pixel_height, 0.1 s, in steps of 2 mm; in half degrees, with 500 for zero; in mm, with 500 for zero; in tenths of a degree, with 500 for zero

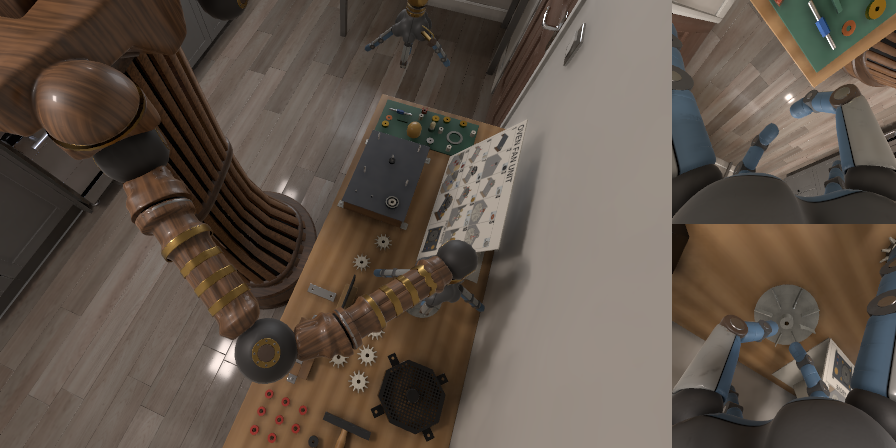R 238 976 227, 0 100 0, 34 0 94, 31, tips 0 -25 179, 145 0 159, 0 25 179, -145 0 159. L 238 920 1066, 0 100 0, -29 0 -96, 30, tips 0 25 163, 146 0 158, 0 -25 163, -144 0 160. Base. Camera 1938, -2 91 41, 100 2 0

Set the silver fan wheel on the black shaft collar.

R425290478500500500501t500500500i501500499m500501500r499500499 L405058509500500500501t500500500i500500500m500500500r497500497 B500500500
